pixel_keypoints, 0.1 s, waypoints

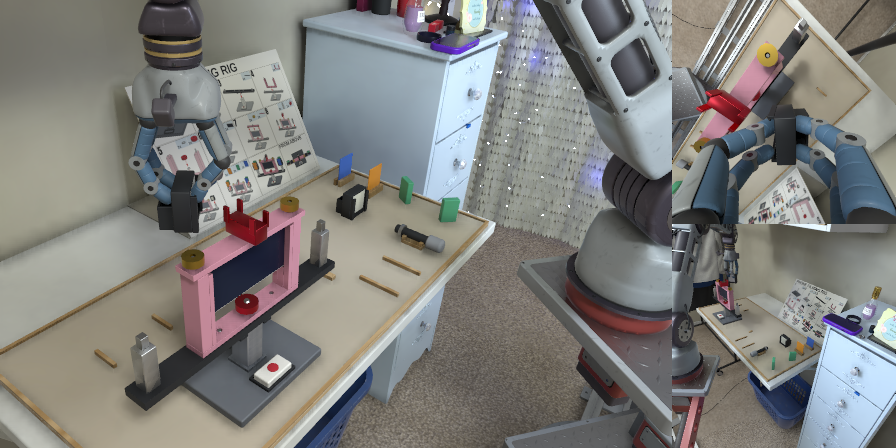R -182 -46 670, -7 85 53, -99 -1 -12, 16, tips 17 -14 144, 18 17 145, -18 18 145, -18 -20 145. Base. Camera 1429, 7 -85 -52

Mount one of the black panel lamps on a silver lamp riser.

R314316447333467449316464456t502519490i500469484m500467483r500533483 B500500500
